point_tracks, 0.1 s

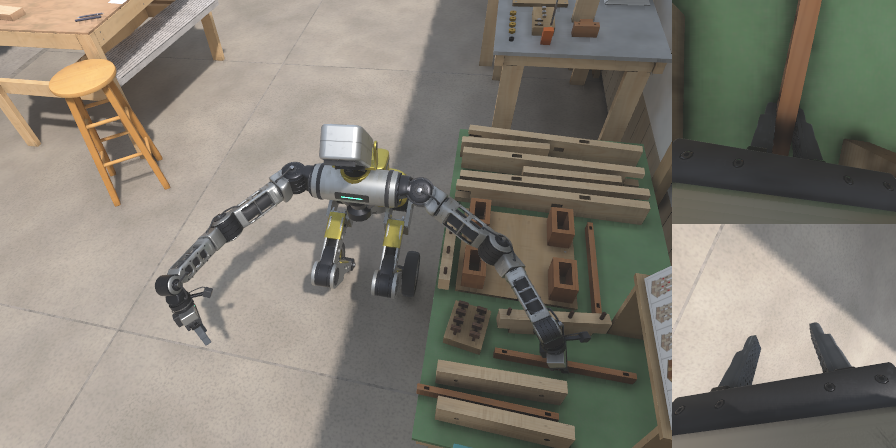R -410 346 1487, 37 81 47, 42 30 -86, 59. L 698 434 1460, 50 65 57, -26 74 -62, 19. Base. Camera 1459, -10 -66 -74
0: (183.6, 306.2, 1.431)
1: (201.2, 327.9, 1.521)
2: (205.9, 340.6, 1.453)
10: (553.8, 344.8, 1.392)
11: (563.5, 370.6, 1.448)
12: (563.0, 359.0, 1.472)
base: (0.000, 0.000, 0.000)

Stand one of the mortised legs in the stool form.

0: (183.7, 306.2, 1.431)
1: (201.2, 327.9, 1.521)
2: (205.9, 340.6, 1.453)
10: (553.6, 345.1, 1.393)
11: (563.2, 368.1, 1.455)
12: (562.9, 362.0, 1.467)
